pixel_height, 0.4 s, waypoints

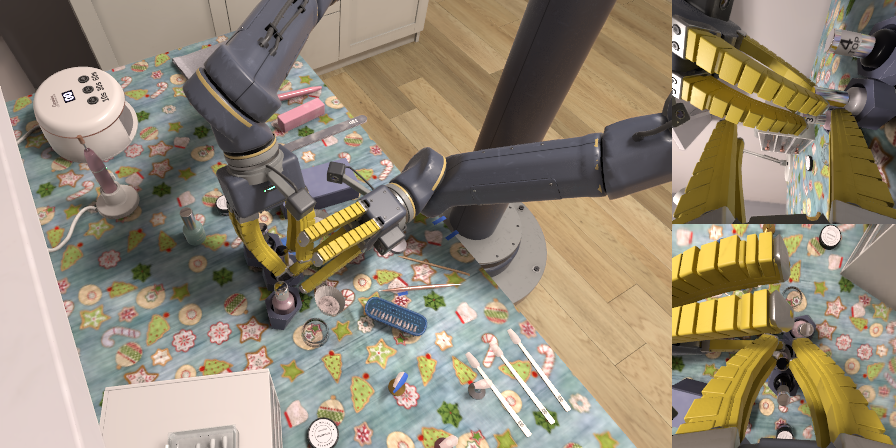R -57 570 331, 20 92 -33, -85 0 -53, 16. L -36 548 304, -78 -1 -63, -17 97 19, 105. Camera 646, 1 83 56, 100 -2 0

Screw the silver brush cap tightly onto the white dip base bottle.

R281260075499557499510 L301269088499500498503
